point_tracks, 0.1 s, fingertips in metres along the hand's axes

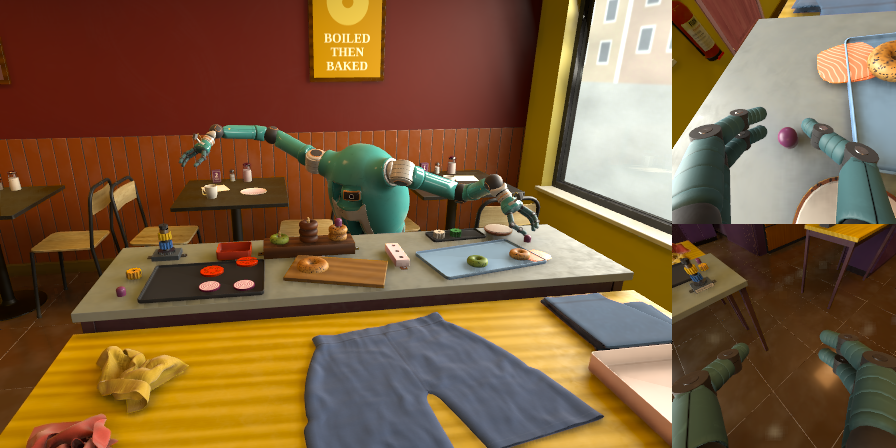R -713 -295 2172, -43 76 -48, -85 -17 50, 79, tips 0 -48 146, 12 47 147, -12 48 147. L 759 20 1757, 47 81 -35, -88 37 -31, 38, tips 0 28 146, 12 -27 146, -12 -27 146. Base. Camera 1514, 0 -94 -33
0: (202.6, 145.7, 2.229)
1: (195.5, 163.5, 2.147)
2: (181.6, 161.5, 2.196)
3 thumb: (0.000, -0.048, 0.146)
4 index: (0.012, 0.047, 0.147)
5 middle: (-0.012, 0.048, 0.147)
10: (509.2, 203.8, 1.800)
11: (522.2, 230.7, 1.748)
12: (533.1, 225.2, 1.766)
13 thumb: (0.000, 0.028, 0.146)
14 index: (0.012, -0.027, 0.146)
15 middle: (-0.012, -0.027, 0.146)
base: (0.000, 0.000, 0.000)

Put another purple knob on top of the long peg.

0: (202.6, 145.7, 2.229)
1: (195.5, 163.6, 2.147)
2: (181.5, 161.6, 2.196)
3 thumb: (0.000, -0.049, 0.146)
4 index: (0.012, 0.048, 0.147)
5 middle: (-0.012, 0.049, 0.147)
10: (508.4, 206.6, 1.805)
11: (521.3, 233.6, 1.754)
12: (532.2, 228.1, 1.772)
